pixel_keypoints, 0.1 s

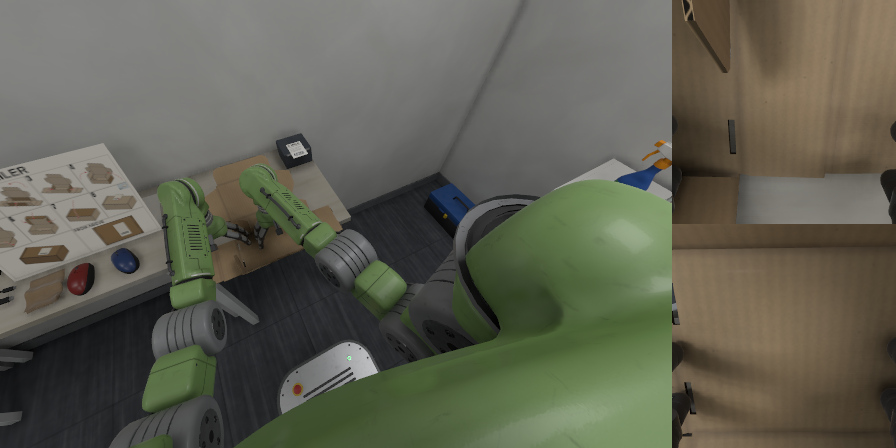R -193 32 800, 1 56 83, -89 38 -25, 126, tips 18 -70 148, 18 72 148, -18 72 147, -18 -72 147. L -363 74 761, 0 55 83, -89 38 -24, 126, tips 18 74 147, 18 -73 147, -18 -76 146, -18 74 147. Base. Camera 1483, 0 -56 -83

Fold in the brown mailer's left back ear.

R450471501476491501437516504t500498499i500501500m500501500r500499500 L383507496374550496419522497t500500500i500499500m500501500r500499500 B500500500
